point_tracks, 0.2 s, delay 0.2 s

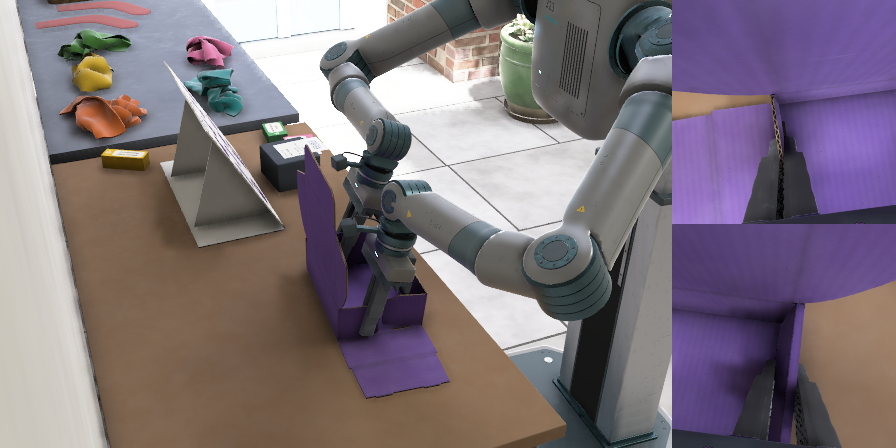R 7 58 1678, -36 84 40, -25 -50 83, 18. L 55 185 1493, -25 86 44, -28 -50 82, 2. Base. Camera 959, -1 -85 -52
0: (360.5, 200.8, 1.630)
1: (340.7, 256.6, 1.662)
2: (335.9, 246.5, 1.694)
10: (383.7, 269.8, 1.440)
11: (363.6, 322.1, 1.502)
12: (367.4, 329.6, 1.484)
base: (0.000, 0.000, 0.000)

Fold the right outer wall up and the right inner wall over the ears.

0: (375.9, 207.1, 1.648)
1: (340.2, 256.0, 1.664)
2: (335.5, 246.2, 1.694)
10: (383.0, 275.3, 1.446)
11: (363.9, 327.4, 1.508)
12: (367.3, 334.2, 1.492)
